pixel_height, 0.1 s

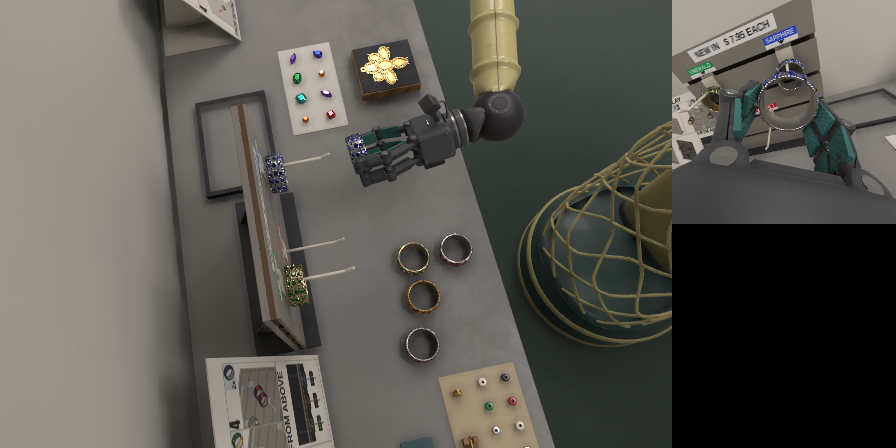R 13 799 402, -96 16 -25, -11 58 81, 67. Base. Camera 1063, -4 94 34, 100 4 0

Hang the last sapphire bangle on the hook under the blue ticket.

R355157266499500508494 B500500500
